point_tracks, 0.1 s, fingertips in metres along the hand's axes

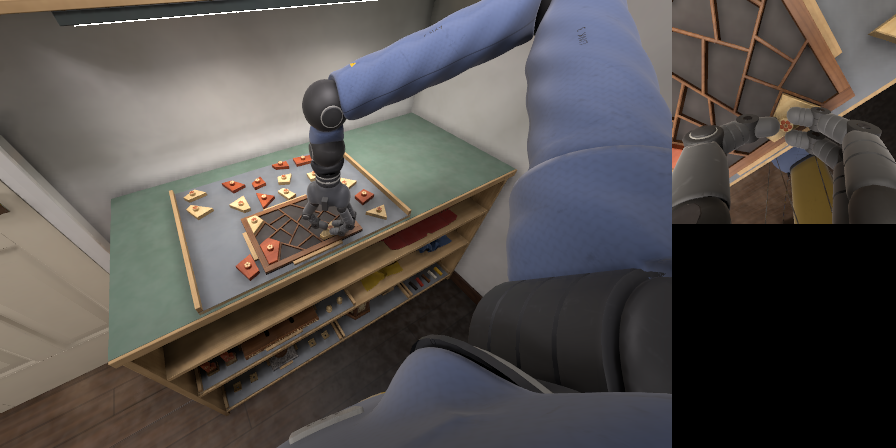R -18 14 759, 1 67 74, 98 13 -13, 6, tips 0 -17 159, 15 13 160, -15 12 160. Base. Camera 1434, 0 -69 -73
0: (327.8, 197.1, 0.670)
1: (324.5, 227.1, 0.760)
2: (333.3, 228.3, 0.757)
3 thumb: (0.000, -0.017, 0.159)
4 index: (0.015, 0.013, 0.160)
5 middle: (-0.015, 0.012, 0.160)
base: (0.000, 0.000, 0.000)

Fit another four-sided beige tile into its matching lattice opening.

0: (328.0, 199.2, 0.674)
1: (325.7, 228.9, 0.764)
2: (332.4, 229.8, 0.762)
3 thumb: (0.000, -0.015, 0.158)
4 index: (0.015, 0.011, 0.159)
5 middle: (-0.015, 0.011, 0.160)
